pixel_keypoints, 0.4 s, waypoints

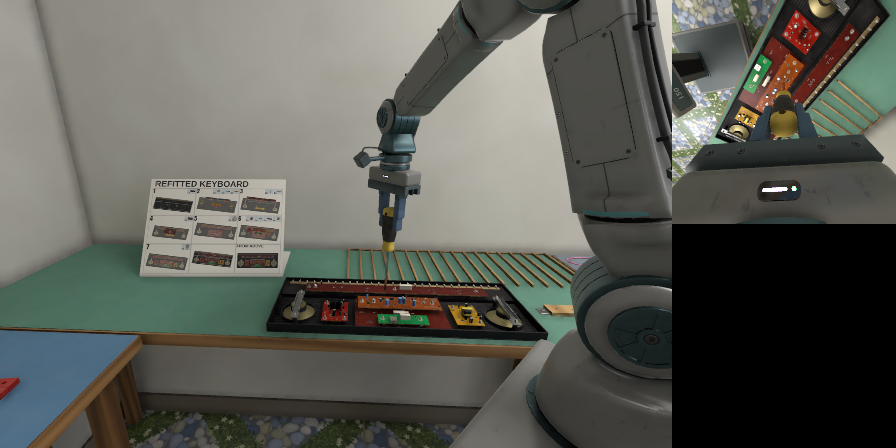R 121 -2 726, -2 95 31, -60 -26 76, 31. Base. Camera 445, 1 -95 -30

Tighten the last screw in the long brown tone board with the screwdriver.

R546421505552500530533500479 B500500500
